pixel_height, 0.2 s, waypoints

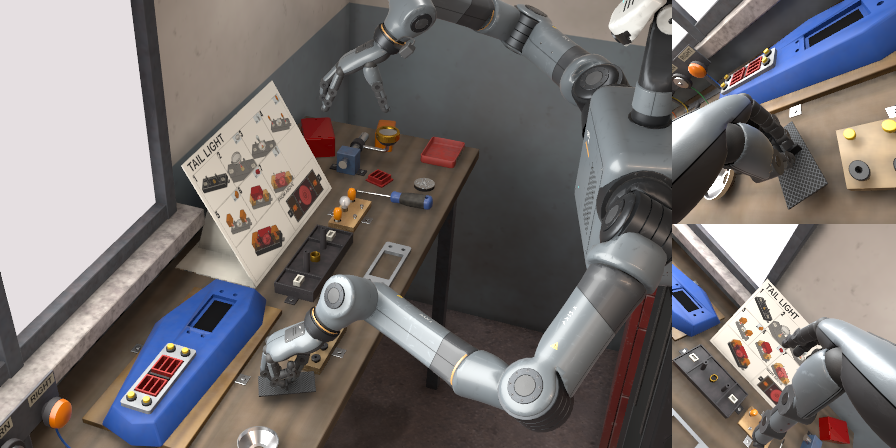R 43 822 1635, 0 100 0, -99 0 13, 96, tips 17 -13 122, 29 106 124, 6 107 125, -18 107 121. L -79 1144 1199, 0 100 1, 100 0 4, 0, tips 17 -43 122, 25 -58 125, 6 -58 124, -13 -40 61. Base. Camera 1181, 0 56 83, 100 -1 0

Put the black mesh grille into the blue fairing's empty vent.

R355103359 L287365071500503500500t502484494i499509497m500507497r500499497
